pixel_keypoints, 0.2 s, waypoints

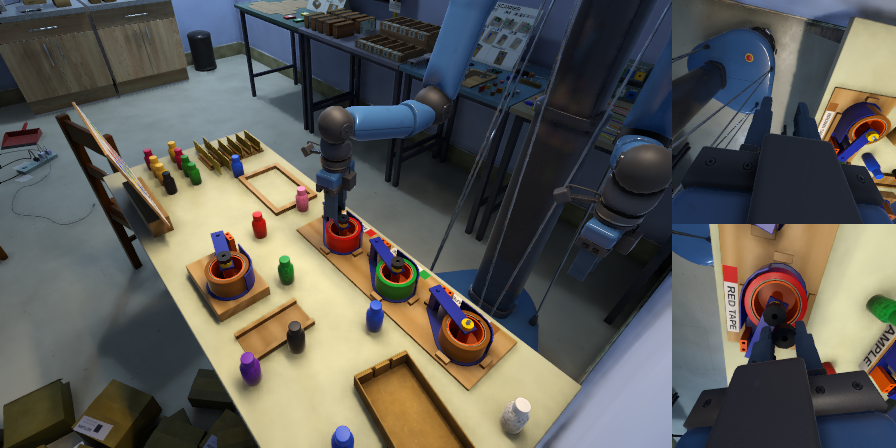R 0 -37 932, 0 75 66, -51 57 -64, 28. L 474 84 728, 0 75 66, -78 41 -47, 29. Base. Camera 694, 0 -75 -66

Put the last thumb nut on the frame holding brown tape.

R513428469514487462510495480 L774492500 B500500500
